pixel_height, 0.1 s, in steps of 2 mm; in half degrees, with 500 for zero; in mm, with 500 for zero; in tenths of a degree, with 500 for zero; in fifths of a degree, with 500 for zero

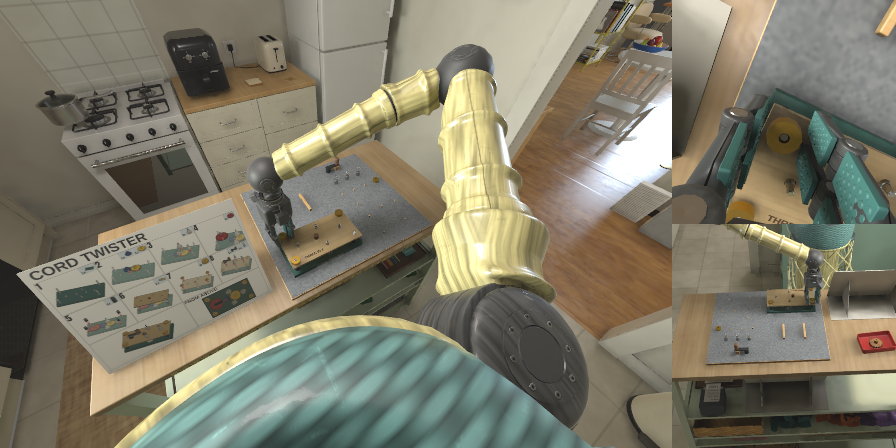R -169 605 470, 0 100 -1, 77 0 63, 36. Base. Head -36 50. Camera 1594, 0 76 65, 100 0 0

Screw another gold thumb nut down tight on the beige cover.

R281233495500450500500 B500500500
